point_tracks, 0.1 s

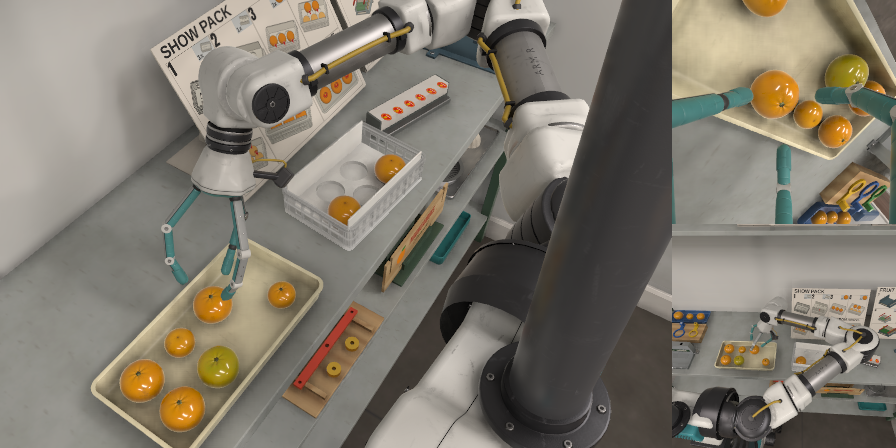R -181 80 862, -19 90 39, -34 32 -89, 66, tips 0 -40 200, 34 20 199, -34 19 199. Base. Camera 1628, 1 -65 -76
0: (220.0, 203.1, 0.815)
1: (225.9, 266.7, 0.900)
2: (194.9, 290.5, 0.824)
3: (0.000, -0.040, 0.200)
4: (0.034, 0.020, 0.199)
5: (-0.034, 0.019, 0.199)
base: (0.000, 0.000, 0.000)

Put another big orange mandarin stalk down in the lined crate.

0: (221.7, 220.8, 0.837)
1: (227.3, 281.1, 0.923)
2: (197.0, 305.8, 0.846)
3: (0.000, -0.039, 0.200)
4: (0.035, 0.020, 0.199)
